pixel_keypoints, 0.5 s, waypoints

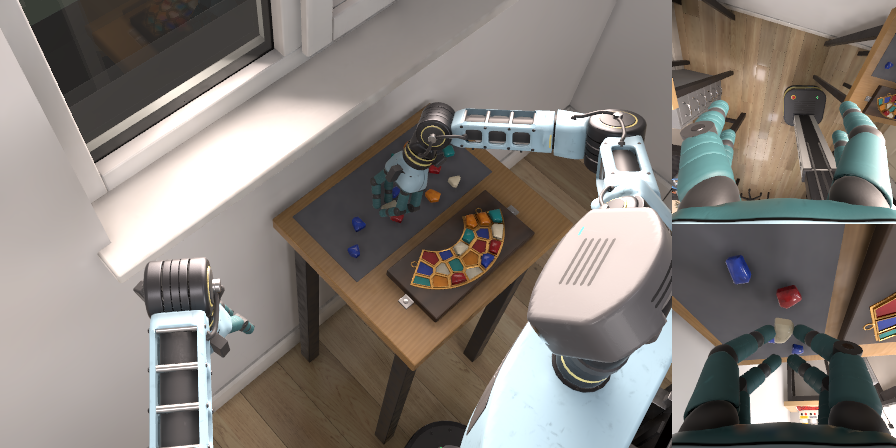R 103 -37 1516, -36 63 69, 55 74 -40, 17, tips 18 -16 131, 19 17 131, -19 11 130, -19 -11 130. L -174 179 1016, -2 49 87, 58 -71 41, 112, tips 19 66 131, 19 -66 131, -19 -66 131, -19 66 131. Base. Camera 1366, 2 -49 -87

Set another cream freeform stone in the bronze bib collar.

R584423493571498482581500491t500504499i500493498m500500499r500500500 L357646500 B500500500
